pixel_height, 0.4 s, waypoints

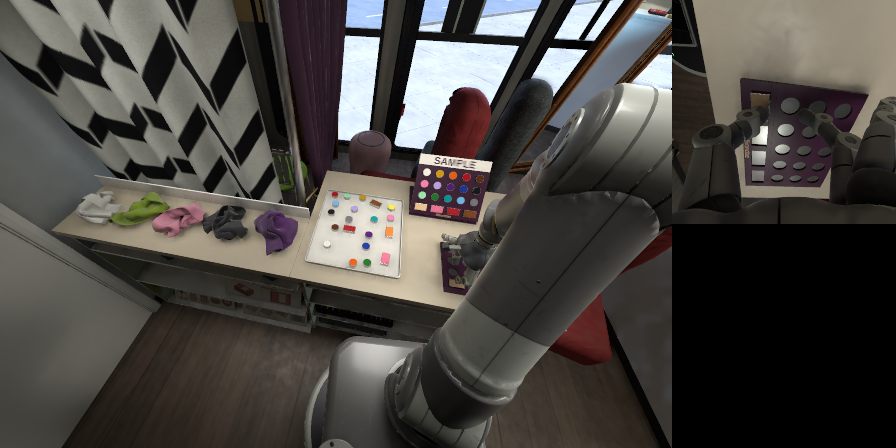R 405 720 381, 0 100 5, 12 -5 99, 40, tips 0 -33 177, 30 122 159, 0 30 178, -30 125 157. Base. Camera 771, 0 78 62, 100 0 0

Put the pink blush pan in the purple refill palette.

R434261067500450499499t500501500i500503497m500500500r500501500 B500500500
